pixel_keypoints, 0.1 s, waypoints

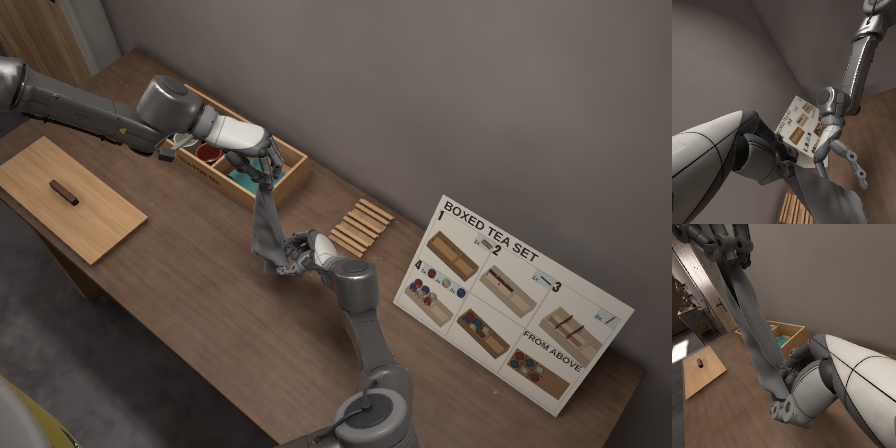R -107 74 1288, -75 29 59, 17 -78 60, 34, tips 15 26 134, 25 76 135, 7 76 135, -12 77 132. L -132 -83 1181, 31 61 73, -94 8 34, 0, tips 18 -45 135, 27 -56 136, 6 -54 135, -11 -52 131. Base. Camera 1300, -2 -56 -83

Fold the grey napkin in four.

R489529501445567503450538500t500501500i500499500m500500500r500500500 L403368499424435500436433499t502483494i496512495m500504498r500500500 B499499500
